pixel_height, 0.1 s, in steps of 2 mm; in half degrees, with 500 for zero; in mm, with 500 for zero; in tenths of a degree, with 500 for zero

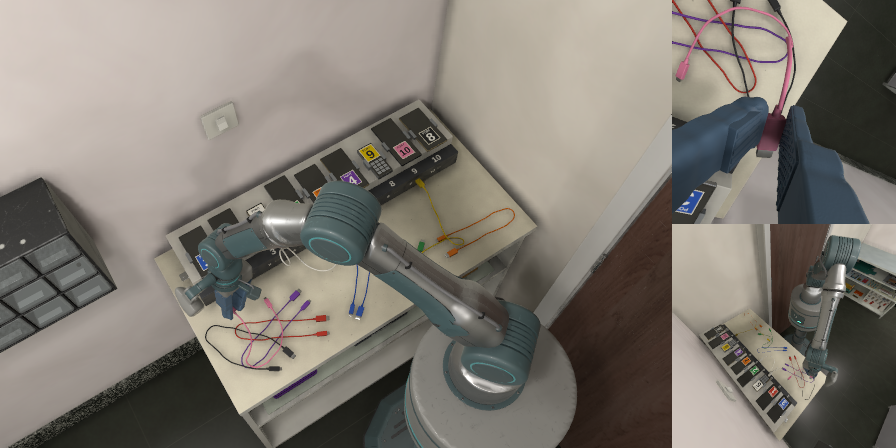R -292 1376 523, -11 98 -19, -67 -21 -71, 14. Base. Camera 2403, -3 88 48, 100 3 0

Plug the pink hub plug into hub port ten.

R224309540501477500494 B500500500
